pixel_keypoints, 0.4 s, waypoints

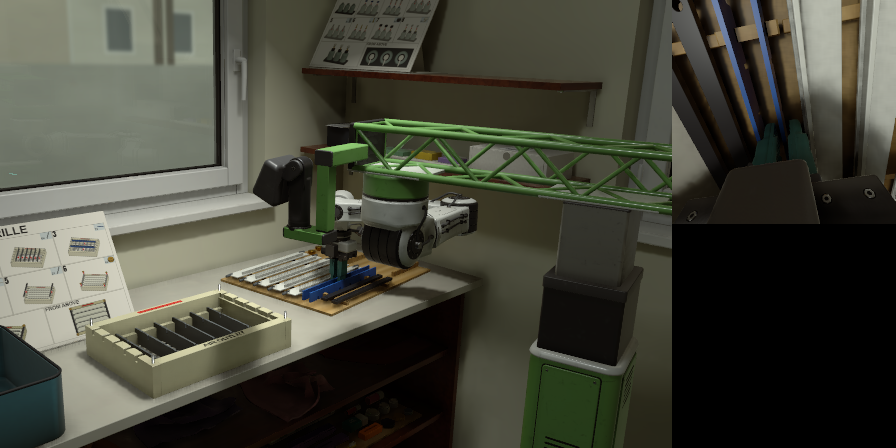R 6 162 1999, -3 97 25, -80 -17 58, 14. Base. Camera 678, 3 -97 -25

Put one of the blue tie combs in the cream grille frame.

R502522500504582502498580498 B500500500
